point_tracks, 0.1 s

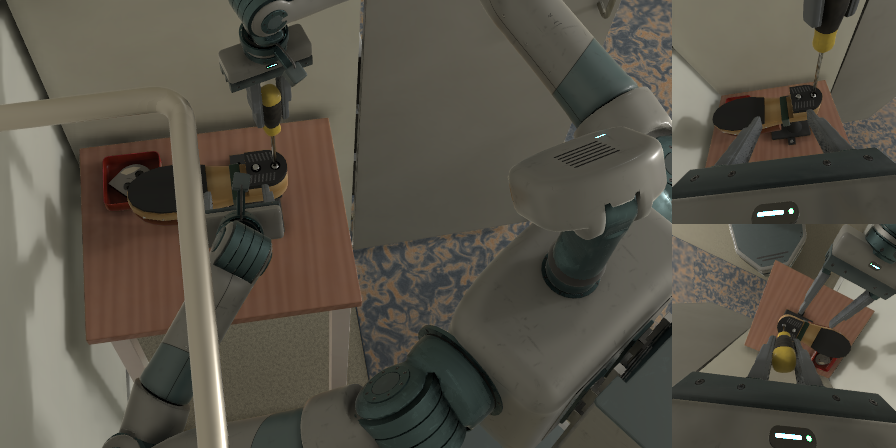R -103 -175 1499, -1 47 88, -91 36 -20, 31. L -164 -45 1571, -12 -33 94, 99 -13 8, 84. Base. Camera 1586, 1 -47 -88
0: (265.7, 65.7, 1.393)
1: (284.6, 107.1, 1.504)
2: (254.9, 118.0, 1.494)
10: (238.1, 219.1, 1.458)
11: (267.4, 191.8, 1.575)
12: (205.0, 200.0, 1.567)
base: (0.000, 0.000, 0.000)

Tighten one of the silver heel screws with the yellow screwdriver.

0: (265.4, 67.5, 1.398)
1: (276.2, 115.1, 1.503)
2: (264.1, 112.6, 1.505)
10: (238.0, 219.1, 1.459)
11: (267.3, 191.8, 1.576)
12: (204.9, 200.0, 1.567)
